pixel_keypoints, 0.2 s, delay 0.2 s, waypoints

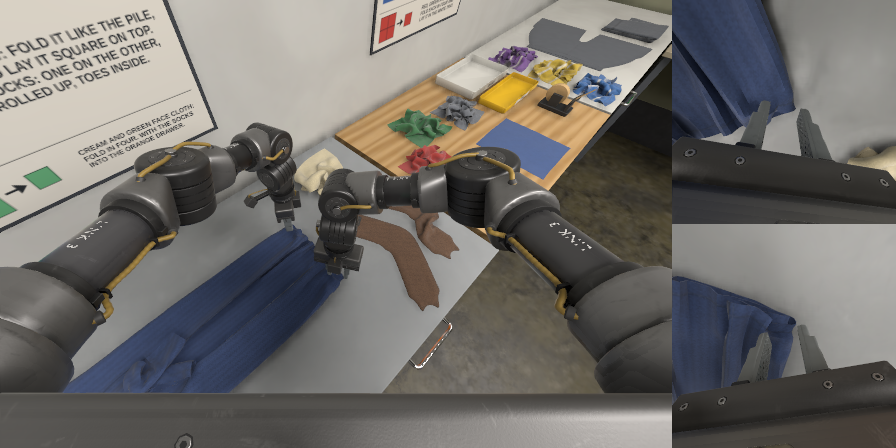R 6 127 753, 0 59 81, 97 21 -15, 34. L -142 -7 851, 0 58 81, -17 -80 57, 34. Base. Head 0 54. Camera 1552, 0 -58 -81

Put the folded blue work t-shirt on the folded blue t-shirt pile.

R503535504493561510512577497 L446456502448484503456507500 B500500500 E500500
